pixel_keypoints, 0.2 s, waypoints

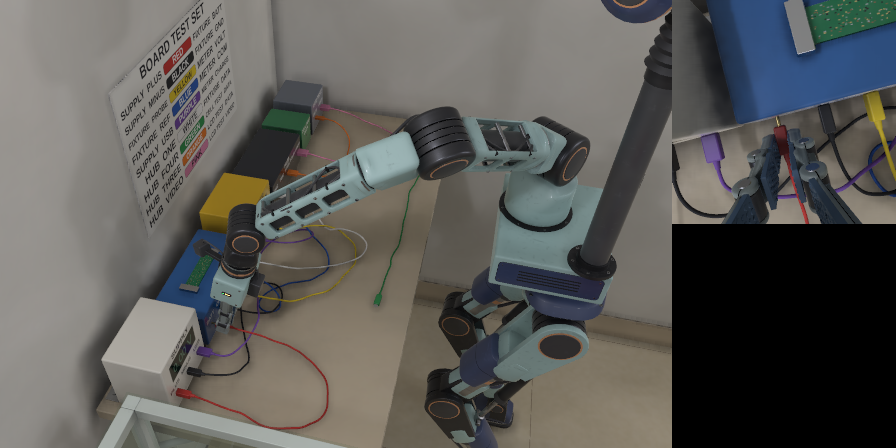R -221 194 1280, -25 66 71, 25 -66 71, 11. Base. Camera 1074, 0 -73 -68

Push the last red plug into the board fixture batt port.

R393589502383648505386636499 B500501500
